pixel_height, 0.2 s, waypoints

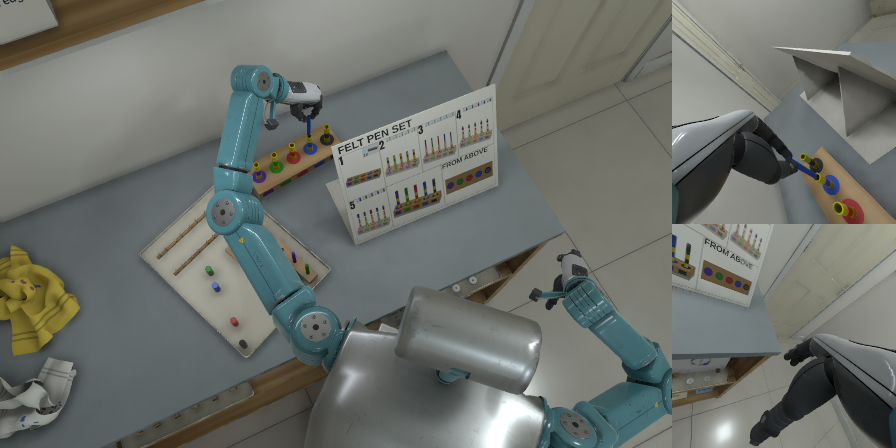R 501 1247 369, 0 100 0, 39 0 92, 96, tips 15 -12 123, 21 106 124, 4 106 125. L -64 1183 763, 4 100 1, -89 5 -45, 0, tips 15 -38 124, 16 -57 125, 7 -45 63. Base. Camera 1384, 0 93 38, 100 0 0

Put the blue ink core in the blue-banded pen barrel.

R555280137500500500500 L307116198501499500501t501492498i501508497m500500500 B500500500
